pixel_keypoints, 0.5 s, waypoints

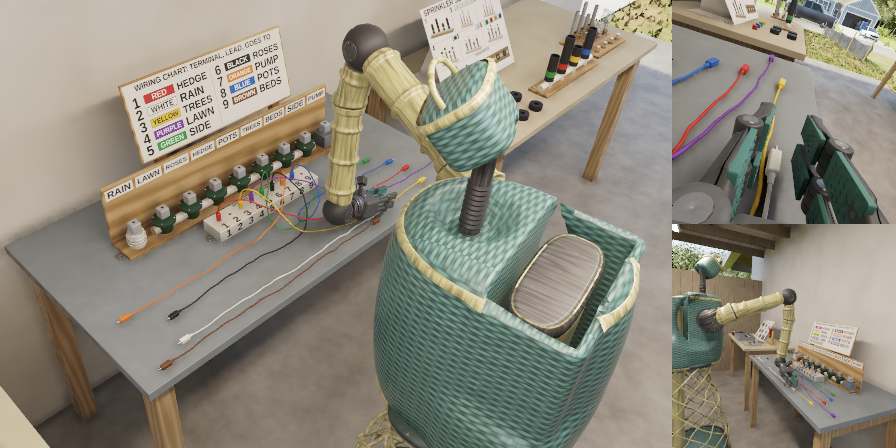R 153 -82 2109, 64 -19 74, 72 48 -50, 28. Base. Camera 1355, 5 -76 -65

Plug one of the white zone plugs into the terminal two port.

R525474503 B500500500
